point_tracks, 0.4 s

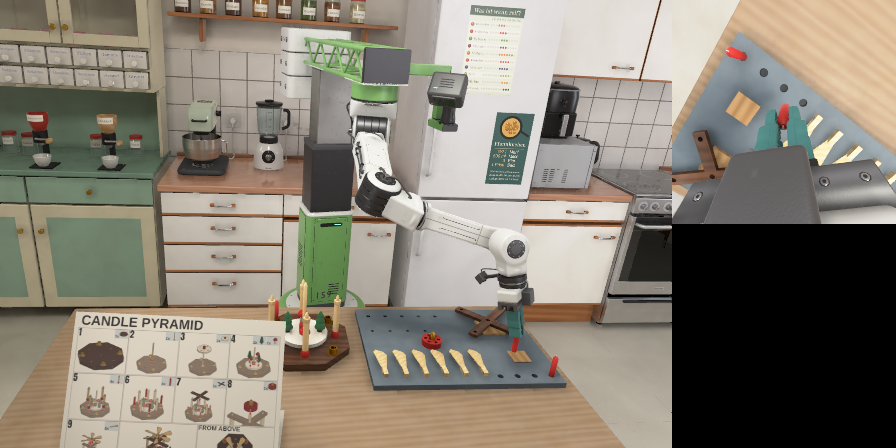R 456 270 1304, 15 97 20, -60 25 -76, 12. Base. Camera 834, 6 -93 -36
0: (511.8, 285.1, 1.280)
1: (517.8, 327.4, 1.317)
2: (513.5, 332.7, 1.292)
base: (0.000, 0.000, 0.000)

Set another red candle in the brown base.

0: (469.8, 279.4, 1.290)
1: (475.7, 321.9, 1.325)
2: (473.2, 325.3, 1.309)
